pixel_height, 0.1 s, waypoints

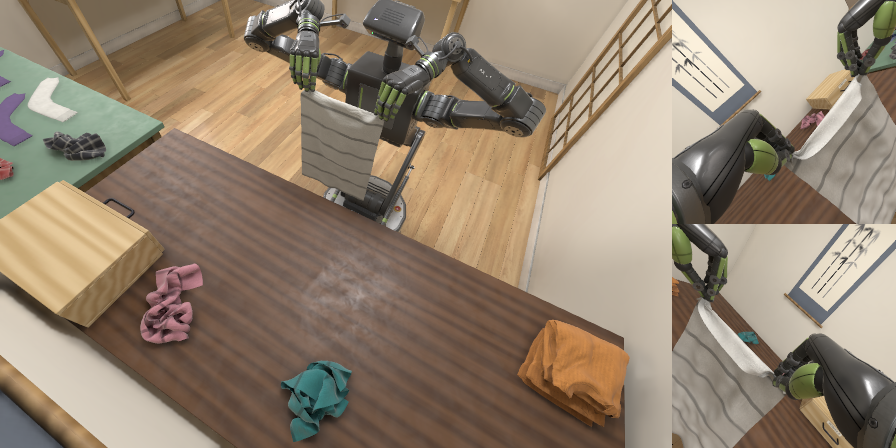R -47 488 802, -2 89 -47, -3 -47 -88, 0, tips 17 38 125, 21 52 126, 4 51 126, -13 47 122, -28 49 109. L 143 489 697, -39 88 -27, 74 47 49, 0, tips 14 -44 123, 22 -50 126, 4 -46 125, -13 -47 122, -28 -49 109. Base. Camera 886, 4 83 56, 100 -5 0

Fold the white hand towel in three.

R309097364t504543474i497472485m502486492r500500500l500500500 L376122363500500500500t506463477i496525487m501512493r500499500l500500500 B500500500
